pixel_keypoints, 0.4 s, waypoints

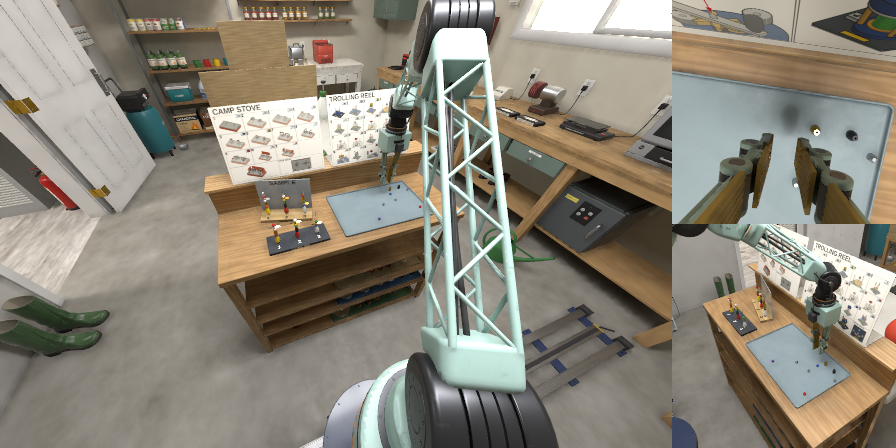R 257 -231 1139, -1 73 69, 94 -23 26, 28. Camera 1583, 0 -71 -70

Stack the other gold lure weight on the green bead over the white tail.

R557403541550435541557433540
